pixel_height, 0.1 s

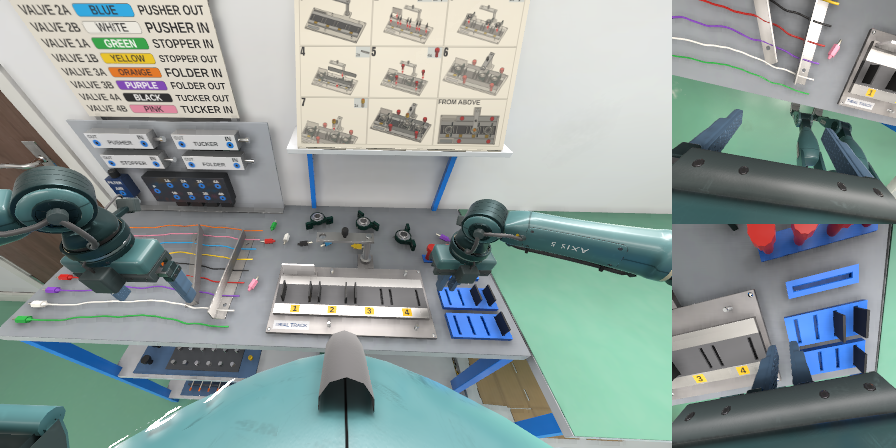R 259 493 300, 0 100 0, 100 0 -3, 17. L -317 377 212, 0 100 0, 100 0 -3, 110. Base. Head 2 44. Camera 564, 0 70 72, 100 0 0

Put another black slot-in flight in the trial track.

R469284070500500500505 L154293187500500500500
